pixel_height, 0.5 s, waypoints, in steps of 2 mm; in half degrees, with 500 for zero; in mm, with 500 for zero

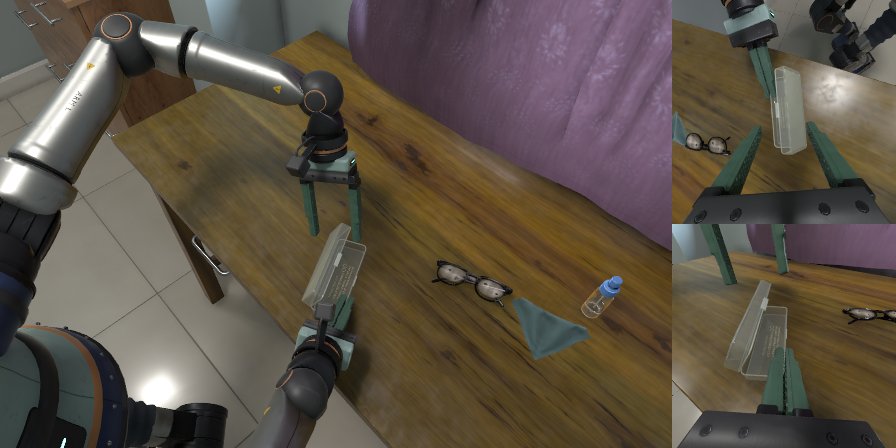R 1 738 379, 25 50 83, 94 7 -33, 2. L -14 655 470, 8 92 -39, -92 21 32, 66. Camera 1508, -2 80 59, 100 2 0

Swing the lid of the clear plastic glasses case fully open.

R344302385500500500499 L334239410500500500484
